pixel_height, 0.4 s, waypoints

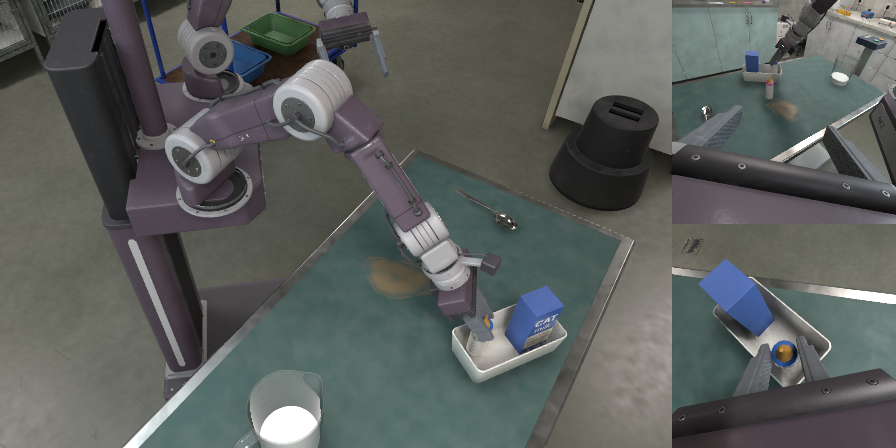R 268 821 537, 53 84 -11, -20 0 -98, 35. L 50 633 1063, 25 46 -85, -97 10 -23, 110. Camera 929, 0 72 69, 100 0 0

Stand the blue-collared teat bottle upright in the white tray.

R482329090500500500495 L357075296500500500500
